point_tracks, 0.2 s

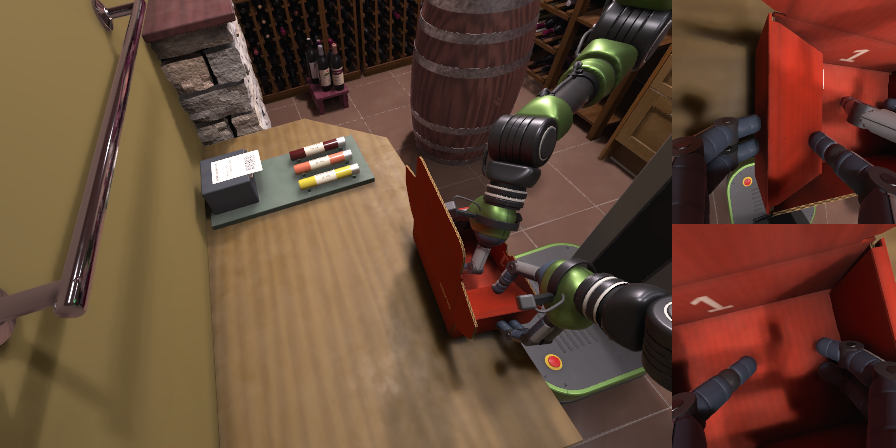R 230 55 647, -24 56 80, 0 -82 57, 53, tips 0 -33 144, 12 36 146, -12 37 145. L 276 134 543, -27 37 89, -10 -93 36, 41, tips 0 30 145, 12 -28 146, -12 -28 145. Base. Camera 1410, -12 -61 -78
0: (491.8, 216.1, 0.551)
1: (457.8, 268.6, 0.626)
2: (450.0, 235.9, 0.668)
3: (0.000, -0.033, 0.144)
4: (0.012, 0.036, 0.146)
5: (-0.012, 0.037, 0.145)
10: (571.0, 291.9, 0.437)
11: (499.7, 287.0, 0.554)
12: (510.4, 325.4, 0.533)
13: (0.000, 0.030, 0.145)
14: (0.012, -0.028, 0.146)
15: (-0.012, -0.028, 0.145)
base: (0.000, 0.000, 0.000)

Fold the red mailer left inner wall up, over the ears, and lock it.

0: (490.7, 219.1, 0.561)
1: (458.2, 271.6, 0.635)
2: (450.0, 237.1, 0.679)
3: (0.000, -0.038, 0.145)
4: (0.012, 0.037, 0.146)
5: (-0.012, 0.037, 0.146)
10: (557.2, 291.0, 0.449)
11: (492.5, 295.3, 0.564)
12: (503.2, 329.0, 0.539)
13: (0.000, 0.027, 0.144)
14: (0.012, -0.025, 0.146)
15: (-0.012, -0.025, 0.145)
